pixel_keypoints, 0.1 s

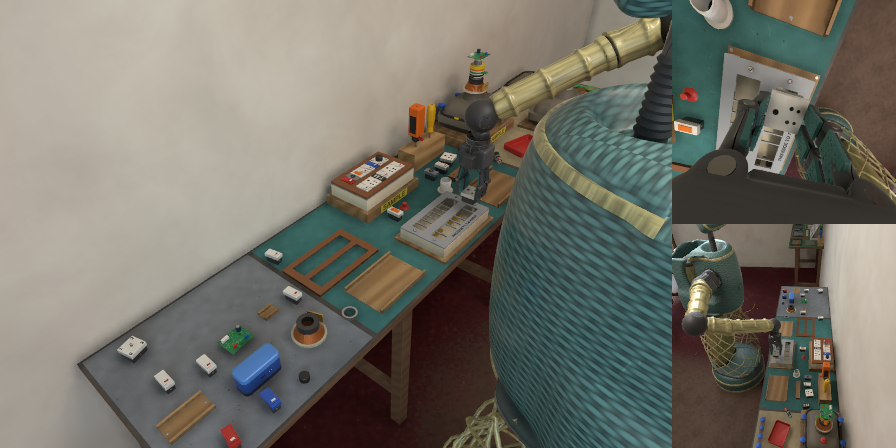R 393 -101 1431, 6 78 62, 73 39 -56, 45. Camera 933, -6 -79 -61

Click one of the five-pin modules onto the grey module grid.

R633405495620453493636463497
